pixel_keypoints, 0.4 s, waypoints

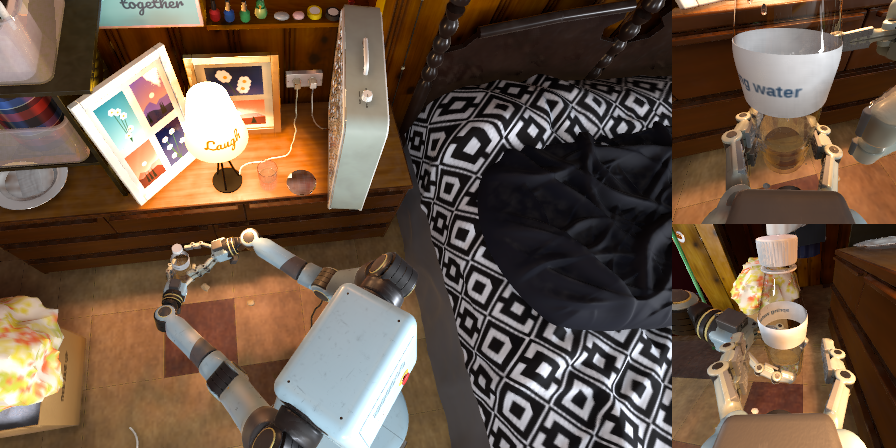R -511 129 1453, -94 33 -4, -30 -82 48, 88. L -544 149 1509, -2 -66 75, 98 14 15, 56. Camera 1942, 10 -42 -90

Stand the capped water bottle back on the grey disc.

R375540493344578494340537494 L340599499357562499340558500
